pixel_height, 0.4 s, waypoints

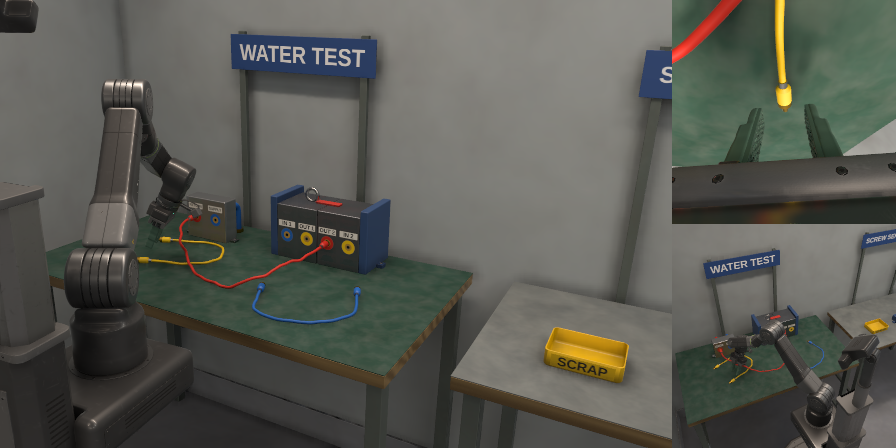R -528 640 1728, -42 91 2, -5 0 -100, 38. Base. Camera 712, 1 32 95, 100 -2 0

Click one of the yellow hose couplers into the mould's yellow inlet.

R144257016501501501500 B500500500
